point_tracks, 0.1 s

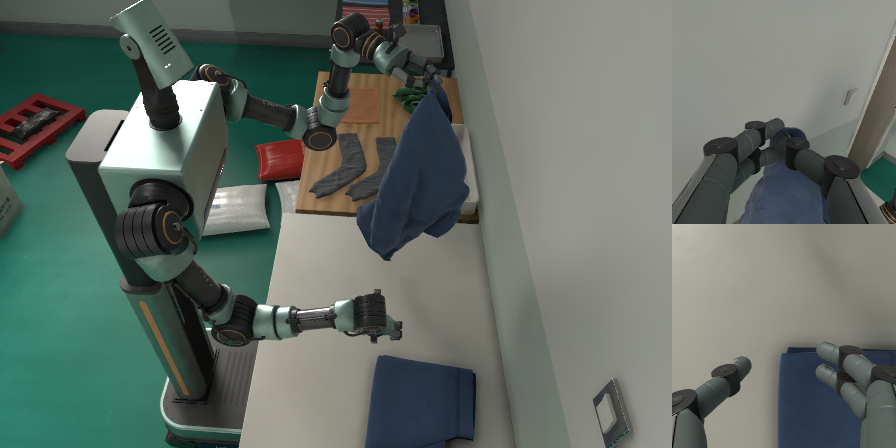R 110 282 1334, 14 38 92, 99 1 -16, 59, tips 0 -39 145, 12 38 147, -12 37 147. L 213 -311 1137, 76 59 -25, -62 58 -53, 0, tips 0 -2 144, 12 -8 149, -12 -8 142. Base. Camera 1336, 1 -67 -74
0: (373.5, 322.0, 1.224)
1: (361.9, 330.5, 1.340)
2: (392.3, 331.7, 1.328)
3: (0.000, -0.039, 0.145)
4: (0.012, 0.038, 0.147)
5: (-0.012, 0.037, 0.147)
10: (388.1, 55.8, 1.167)
11: (428.3, 85.4, 1.132)
12: (433.0, 81.5, 1.142)
13: (0.000, -0.002, 0.144)
14: (0.012, -0.008, 0.149)
15: (-0.012, -0.008, 0.142)
base: (0.000, 0.000, 0.000)

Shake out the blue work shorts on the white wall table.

5: (-0.012, 0.038, 0.147)
10: (387.9, 55.7, 1.167)
11: (428.2, 85.2, 1.131)
12: (432.9, 81.3, 1.142)
13: (0.000, -0.027, 0.125)
14: (0.012, 0.024, 0.131)
15: (-0.012, -0.001, 0.139)
